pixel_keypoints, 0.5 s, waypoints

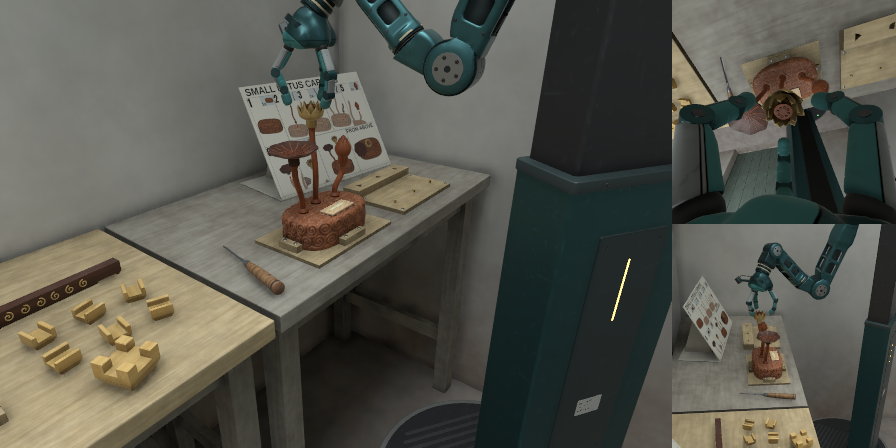R -48 -248 917, 1 91 42, 99 -5 9, 74, tips 0 -46 152, 39 22 153, -39 23 153. Base. Camera 443, -1 -91 -42

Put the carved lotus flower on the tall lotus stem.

R472201494449301494499299495t500500500i501501500m499501500 B500500500
